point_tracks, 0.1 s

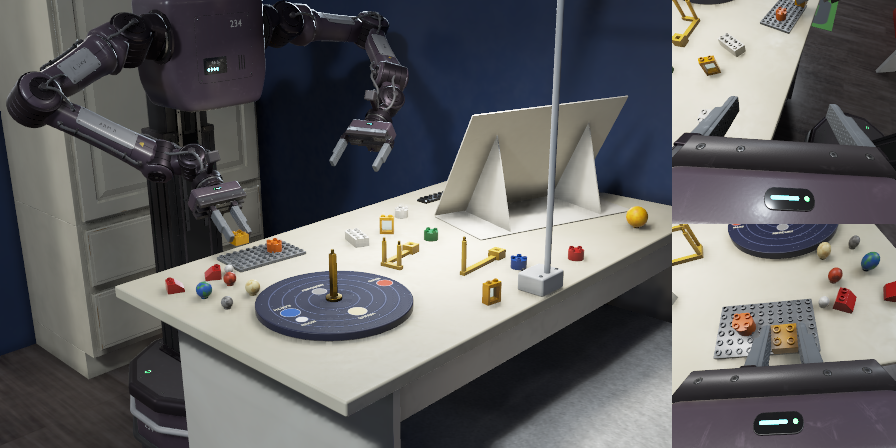R -204 19 1746, 51 73 -45, -80 21 -56, 30. L 46 -148 2032, -42 77 -47, -84 -14 52, 110. Base. Camera 604, -3 -95 -31
0: (211.1, 190.7, 1.800)
1: (247.2, 229.5, 1.760)
2: (226.2, 234.8, 1.732)
10: (374.0, 125.9, 2.089)
11: (331.5, 158.9, 2.066)
12: (377.6, 164.4, 1.999)
base: (0.000, 0.000, 0.000)

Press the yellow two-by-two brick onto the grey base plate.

0: (214.6, 193.1, 1.787)
1: (244.8, 233.8, 1.739)
2: (236.4, 236.0, 1.727)
10: (373.9, 125.9, 2.089)
11: (331.5, 158.9, 2.066)
12: (377.5, 164.4, 1.999)
